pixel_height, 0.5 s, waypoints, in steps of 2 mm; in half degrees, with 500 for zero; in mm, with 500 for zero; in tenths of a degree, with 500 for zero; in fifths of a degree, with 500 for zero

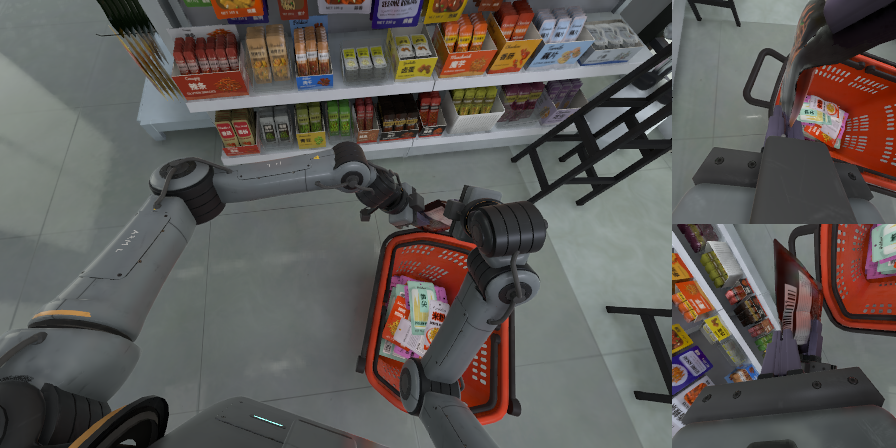R 259 494 233, 13 82 55, -20 57 -80, 2. L 226 611 251, 70 71 -6, -8 0 -100, 6. Base. Head 16 69. Camera 1141, 0 93 36, 100 0 0

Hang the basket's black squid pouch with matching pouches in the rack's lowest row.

R455205324500500500541 L421218265500500500501 B500500500
